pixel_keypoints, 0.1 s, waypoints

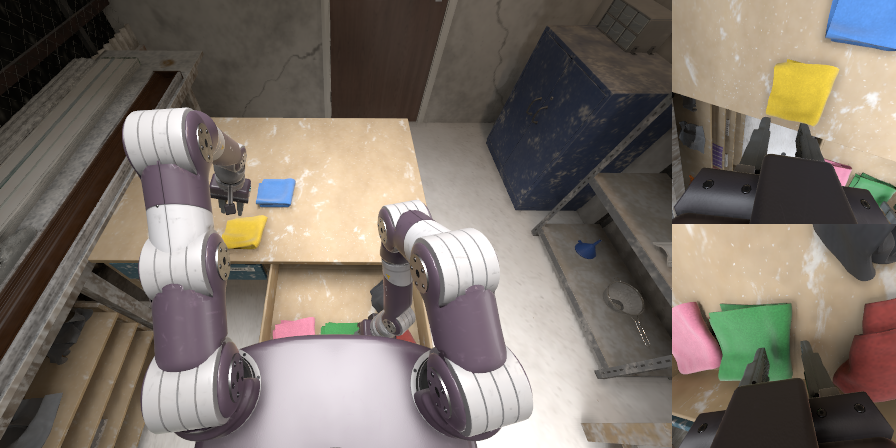R 83 352 873, -31 55 77, 95 17 26, 43. L -301 -44 836, -26 50 82, 96 14 22, 35. Base. Head 0 55. Camera 1651, 0 -57 -82

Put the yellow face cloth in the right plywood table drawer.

R544653487518669488537671488 L395438500406478500386474500 B501500500 E499500
